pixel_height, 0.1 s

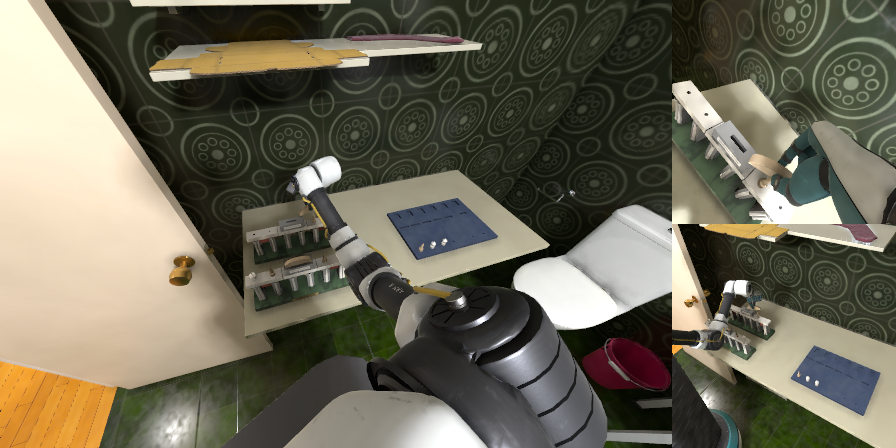R -100 543 617, 0 100 0, -57 0 82, 2, tips 16 34 124, 16 57 126, 7 45 63, -10 43 56, -22 42 51. Base. Head -38 46. Camera 764, 0 72 69, 100 0 0

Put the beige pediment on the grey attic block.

R297206221500520499498t502515495i503485495m500500500r500499500l500500500 B500500500
